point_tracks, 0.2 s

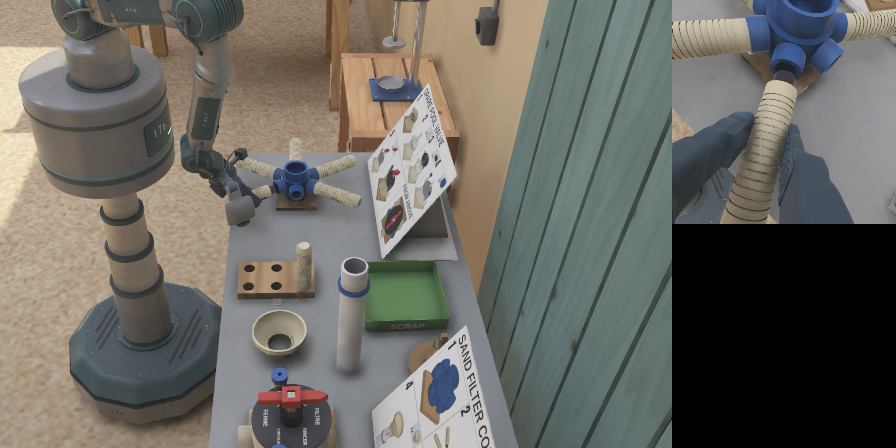R -214 -58 1793, 44 44 78, 55 56 -63, 32. Base. Camera 1192, 3 -76 -65
0: (226.9, 178.1, 1.699)
1: (248.3, 195.4, 1.809)
2: (257.7, 206.1, 1.777)
base: (0.000, 0.000, 0.000)

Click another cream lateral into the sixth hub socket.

0: (230.0, 177.1, 1.705)
1: (254.1, 197.6, 1.805)
2: (257.8, 201.8, 1.792)
